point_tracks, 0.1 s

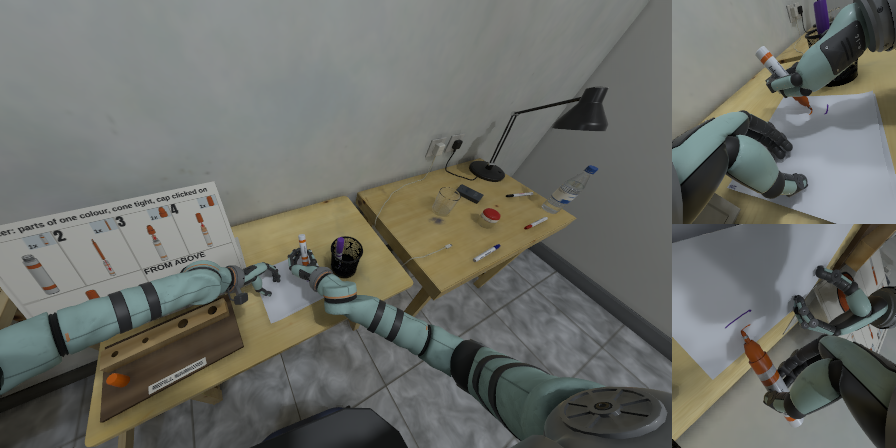R -96 86 663, -6 -58 81, -99 11 1, 14, tips 13 25 104, 17 52 105, 3 52 106. L -181 176 639, 35 70 62, -32 72 -62, 30, tips 12 -18 105, 18 -61 105, 4 -60 104. Base. Camera 617, 7 -67 -74
0: (300.1, 284.7, 0.565)
1: (308.4, 251.4, 0.663)
2: (297.0, 252.7, 0.663)
3: (0.013, 0.025, 0.104)
4: (0.017, 0.052, 0.105)
5: (0.003, 0.052, 0.106)
10: (246.4, 259.8, 0.564)
11: (267.2, 292.8, 0.623)
12: (275.8, 277.3, 0.654)
13: (0.012, -0.018, 0.105)
14: (0.018, -0.061, 0.105)
15: (0.004, -0.060, 0.104)
base: (0.000, 0.000, 0.000)

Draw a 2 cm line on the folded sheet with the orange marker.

0: (302.2, 283.5, 0.569)
1: (307.8, 250.8, 0.666)
2: (301.0, 251.5, 0.666)
3: (0.014, 0.043, 0.098)
4: (0.017, 0.040, 0.101)
5: (0.004, 0.045, 0.103)
10: (246.4, 260.4, 0.566)
11: (267.0, 293.4, 0.625)
12: (275.6, 278.0, 0.656)
13: (0.012, -0.017, 0.105)
15: (0.003, -0.062, 0.106)
